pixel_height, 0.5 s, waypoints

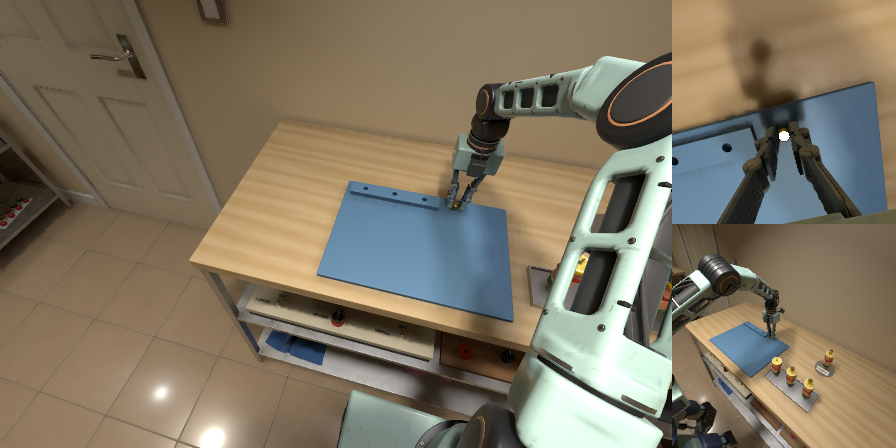R 315 617 572, 0 100 0, 97 0 -26, 17. Base. Camera 660, 0 78 63, 100 0 0

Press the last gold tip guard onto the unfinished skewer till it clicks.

R531215140500500500483 B500500500
